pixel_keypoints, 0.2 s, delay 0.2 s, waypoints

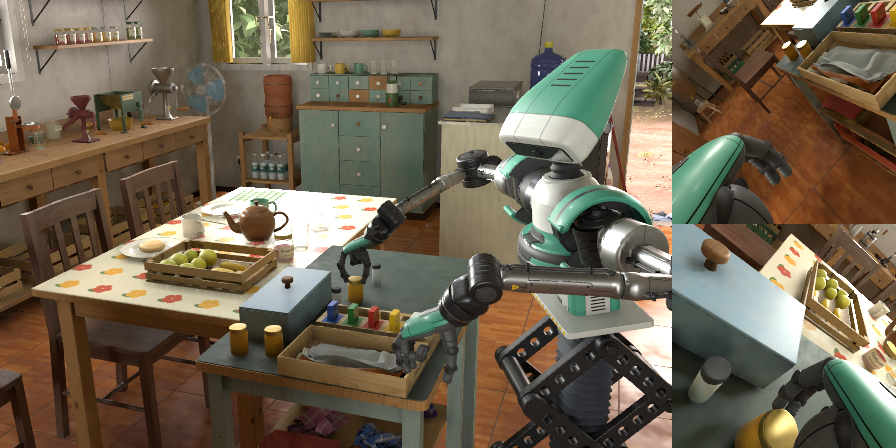R 53 152 1974, 2 95 30, -88 -13 45, 35, tips 15 21 124, 23 69 126, 7 72 125, -10 40 59, -21 41 53. L 157 248 1197, 3 95 30, 80 16 -58, 57, tips 15 -11 124, 24 -83 125, 6 -83 125, -10 -40 66, -22 -39 59. Base. Camera 1594, -2 -96 -29

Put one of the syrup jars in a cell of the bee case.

R517511497524572499511570496t501512498i499494499m500494499r499502498l500502497 L591619500609724501572706499t500499500i500500500m500500500r500499500l501500499 B500500500
